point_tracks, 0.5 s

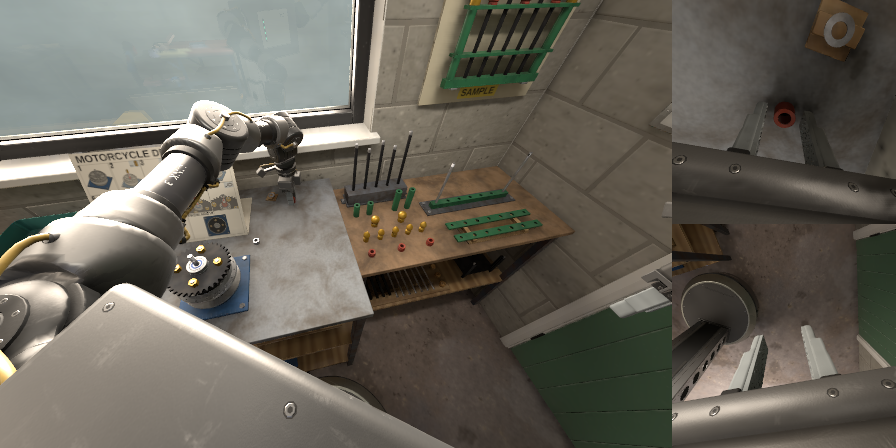R 478 130 356, 0 66 75, 98 -14 12, 39. L -169 -100 861, 0 66 75, 1 -75 66, 37. Base. Head 22 49. Camera 604, 0 -66 -75
0: (738.3, 266.6, 0.265)
1: (620.5, 308.6, 0.352)
2: (651.0, 301.8, 0.359)
10: (285.8, 171.1, 0.771)
11: (292.0, 192.2, 0.880)
12: (289.9, 202.2, 0.843)
base: (0.000, 0.000, 0.000)
head: (0.391, 0.852)

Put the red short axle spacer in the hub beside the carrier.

10: (285.9, 171.5, 0.772)
11: (291.4, 195.6, 0.870)
12: (290.6, 199.1, 0.856)
base: (0.000, 0.000, -0.001)
